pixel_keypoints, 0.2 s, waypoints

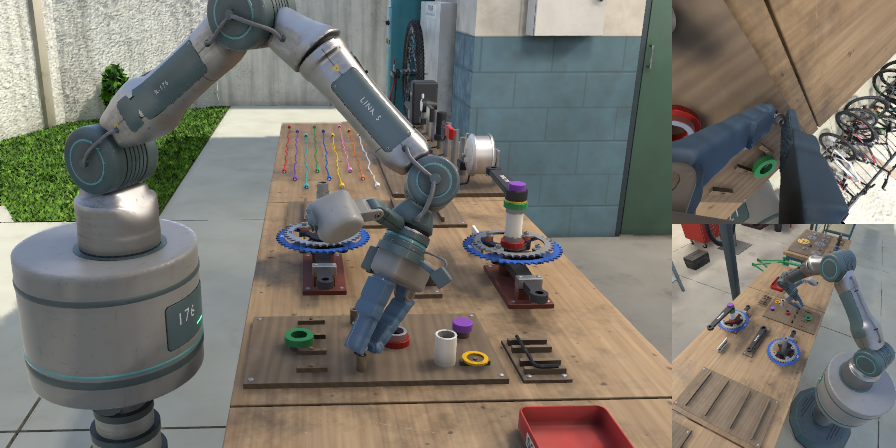R 32 168 987, -42 90 -10, -60 -36 -71, 13. Base. Camera 513, 0 -95 -32

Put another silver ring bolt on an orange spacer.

R558543494528663493516655496 B500500500
